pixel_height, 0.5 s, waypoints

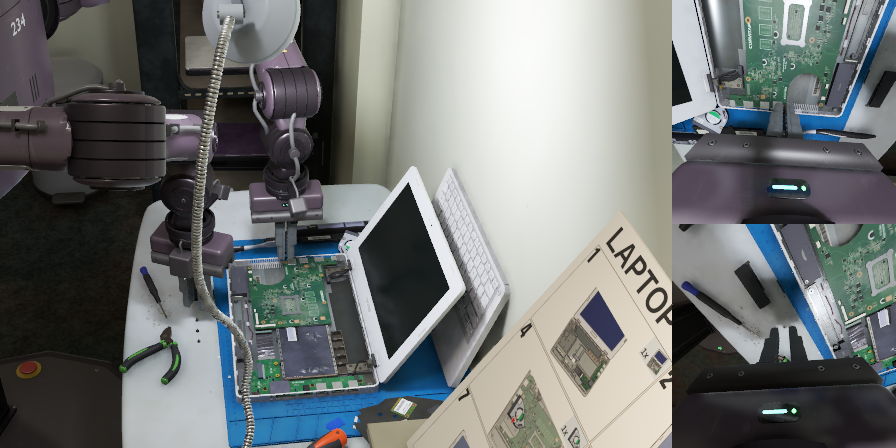R -177 876 995, 0 100 1, 96 0 -29, 14. L -48 875 1120, 0 100 0, -99 0 -15, 4. Base. Camera 916, 2 59 81, 100 -4 0

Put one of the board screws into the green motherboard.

L284256028500500500501 B500500500
